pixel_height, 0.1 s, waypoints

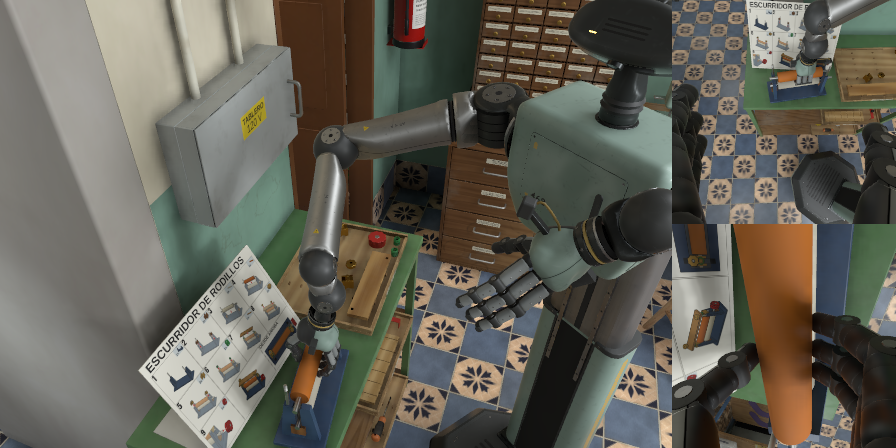R -96 1051 792, -21 98 4, 95 21 -21, 38, tips 0 -27 144, 23 28 147, 0 28 146, -23 28 147. L 203 574 572, -67 68 31, 43 2 90, 126, tips 0 76 145, 23 -74 147, 0 -74 147, -23 -74 147. Base. Camera 1195, -2 63 77, 100 3 0

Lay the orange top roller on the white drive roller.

R310362134500500500485t500528488i500482495m500482495r500482495 L489276621500500500500 B500500500
